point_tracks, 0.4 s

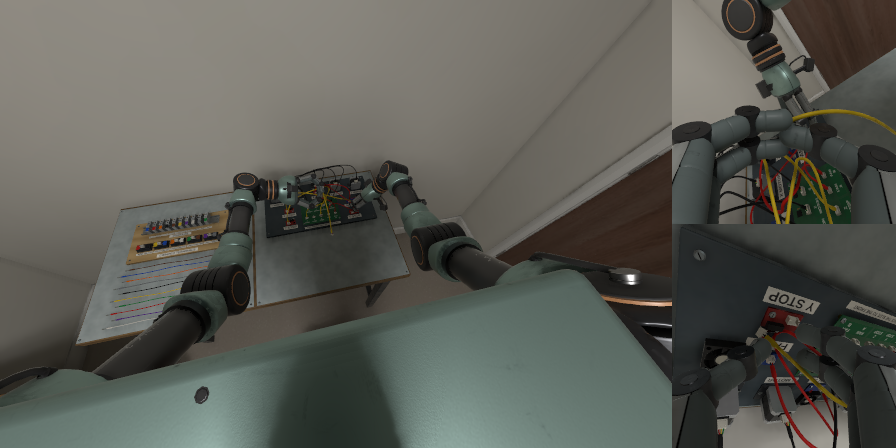R 90 -78 918, -41 37 84, -73 42 -54, 19, tips 0 -19 145, 12 18 146, -12 18 147. L -42 -107 736, 93 -2 38, -3 99 12, 0, tips 0 6 130, 12 -3 130, -12 -3 131. Base. Camera 812, 0 -51 -86
0: (373.1, 189.7, 0.818)
1: (360.2, 202.3, 0.929)
2: (353.7, 205.9, 0.908)
3: (0.000, -0.019, 0.145)
4: (0.012, 0.018, 0.146)
5: (-0.012, 0.018, 0.147)
10: (285.3, 189.3, 0.690)
11: (322.1, 193.6, 0.737)
12: (322.2, 187.5, 0.735)
13: (0.000, 0.006, 0.130)
14: (0.012, -0.003, 0.130)
15: (-0.012, -0.003, 0.131)
base: (0.000, 0.000, 0.000)

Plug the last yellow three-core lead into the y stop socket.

0: (368.2, 189.3, 0.816)
1: (358.4, 201.2, 0.931)
2: (352.4, 206.3, 0.912)
4: (0.012, 0.017, 0.146)
5: (-0.012, 0.017, 0.146)
10: (285.3, 189.2, 0.691)
11: (322.1, 193.6, 0.737)
12: (322.2, 187.4, 0.735)
13: (0.000, -0.009, 0.118)
14: (0.012, 0.009, 0.122)
15: (-0.012, 0.008, 0.123)
